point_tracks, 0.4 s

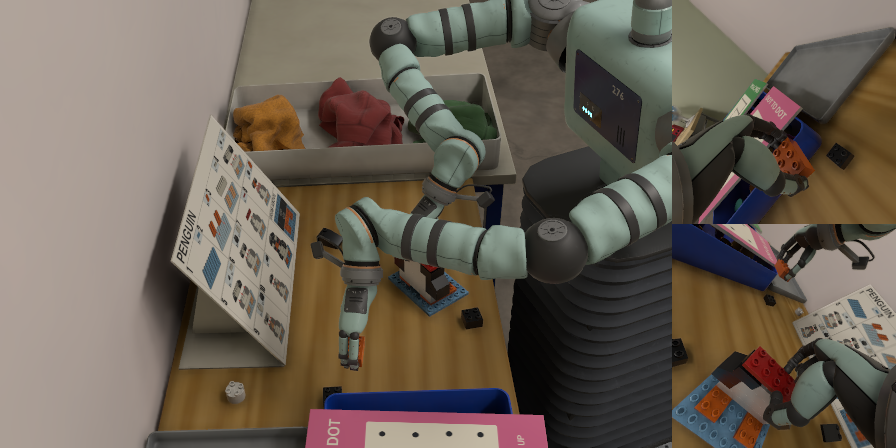R 155 57 1449, 7 76 65, -85 39 -36, 17, tips 13 19 91, 14 58 92, 5 38 53. L 28 200 1246, 7 76 65, 14 -65 75, 42, tips 13 -12 105, 20 -66 105, 6 -66 105. Base. Camera 1083, -7 -76 -65
0: (418.7, 203.3, 1.372)
1: (426.7, 249.7, 1.456)
2: (410.8, 257.6, 1.443)
3: (0.013, 0.019, 0.091)
4: (0.014, 0.058, 0.092)
5: (0.005, 0.038, 0.053)
10: (348.0, 296.1, 1.168)
11: (354.7, 333.8, 1.269)
12: (349.9, 363.8, 1.223)
13: (0.013, -0.012, 0.105)
14: (0.020, -0.066, 0.105)
15: (0.006, -0.066, 0.105)
base: (0.000, 0.000, 0.000)

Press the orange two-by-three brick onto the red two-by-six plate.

0: (418.6, 204.0, 1.373)
1: (427.7, 249.8, 1.457)
2: (409.8, 258.6, 1.443)
3: (0.013, 0.015, 0.091)
4: (0.015, 0.061, 0.092)
10: (348.1, 295.9, 1.168)
11: (354.2, 337.1, 1.263)
12: (350.5, 359.9, 1.228)
13: (0.015, -0.037, 0.099)
14: (0.019, -0.053, 0.103)
15: (0.005, -0.053, 0.102)
